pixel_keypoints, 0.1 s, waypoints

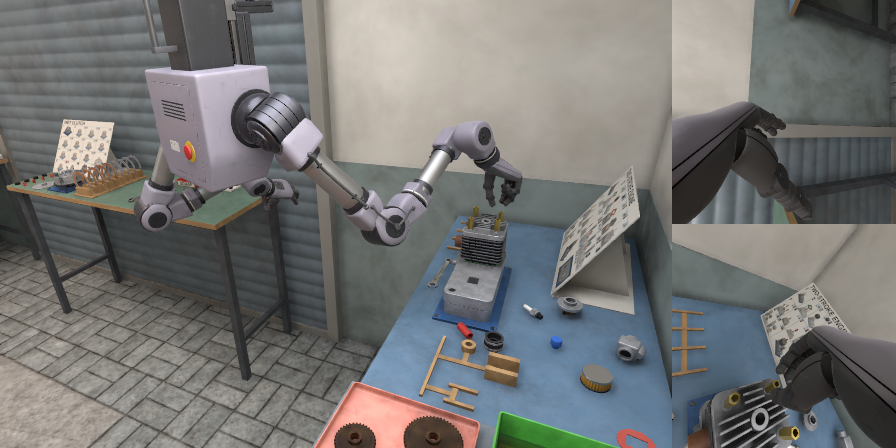R 448 -64 1200, 6 90 42, 95 -18 25, 20, tips 15 29 125, 22 64 126, 5 64 126, -11 40 66, -27 38 60. L -204 -71 1611, -20 42 89, -89 30 -34, 96, tips 15 12 123, 26 -105 124, 5 -106 125, -16 -106 122, -40 -102 103. Base. Camera 707, -6 -91 -42

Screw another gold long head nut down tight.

R662396501651462496663456505t500500500i500501500m500500500r500500500l500500499 L447445500430477500459463500 B500500499
